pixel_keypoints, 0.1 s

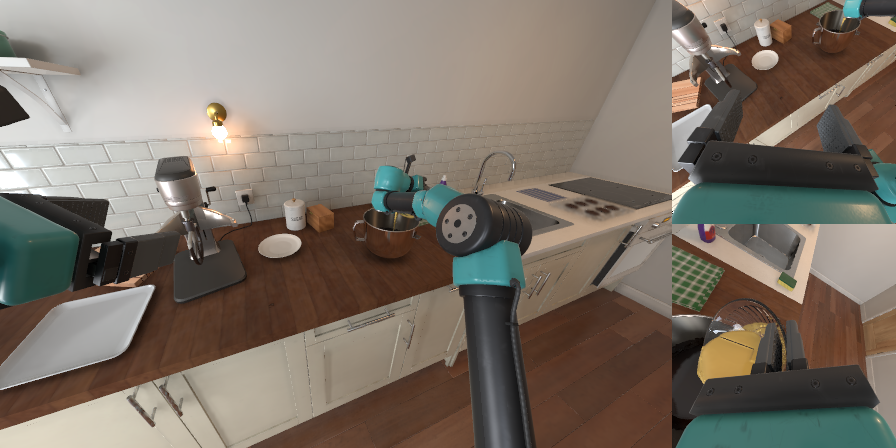R 331 -119 837, 84 15 53, 55 -17 -82, 10. L -238 9 256, 18 -9 98, 92 36 -14, 94. Camera 618, 0 -88 -48

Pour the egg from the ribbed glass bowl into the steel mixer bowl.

R560439514581450501585447512 L110545502
